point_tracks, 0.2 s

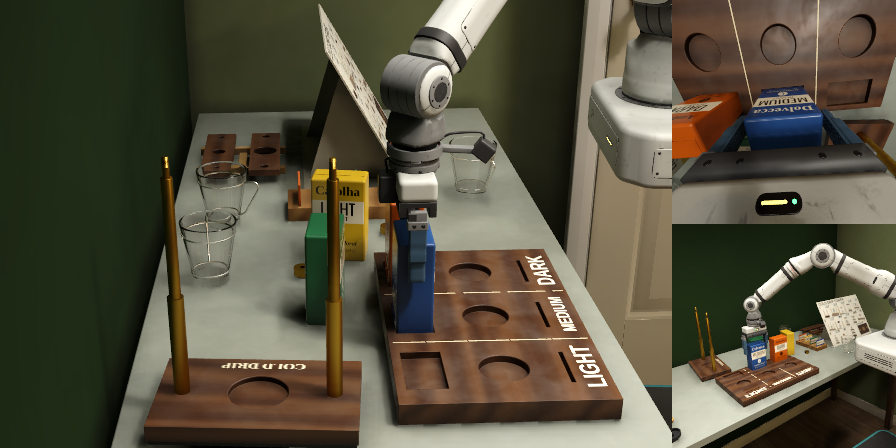R 99 39 1344, 1 92 38, 3 38 -92, 104. Base. Camera 685, -1 -92 -39
0: (413.2, 165.8, 1.298)
1: (406.6, 234.3, 1.401)
2: (416.0, 273.5, 1.287)
base: (0.000, 0.000, 0.000)

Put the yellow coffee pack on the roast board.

0: (413.7, 153.4, 1.291)
1: (407.1, 223.1, 1.394)
2: (416.5, 261.6, 1.280)
